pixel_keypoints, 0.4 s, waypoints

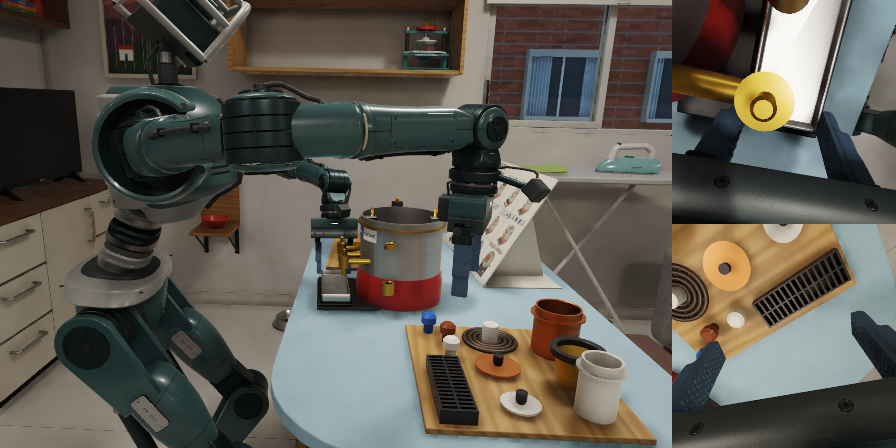R 188 73 721, -2 97 23, -38 20 -90, 110. L -5 107 1195, -1 100 -6, -100 -1 -4, 59. Base. Camera 428, 2 -97 -24

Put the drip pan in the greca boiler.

R635451500 L497497502481571503511571502 B500500500
